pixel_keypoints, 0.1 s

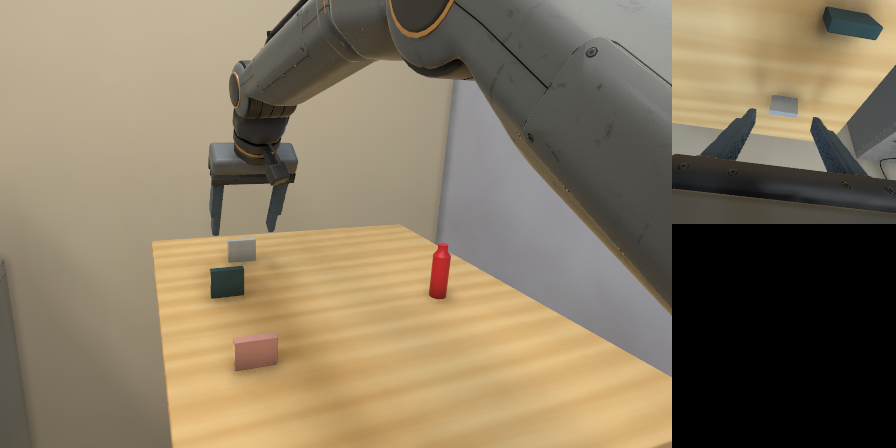R -162 1 846, -24 67 70, -93 6 -37, 86. Camera 319, 5 -96 -28

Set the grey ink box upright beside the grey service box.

R415435512436505512377511511
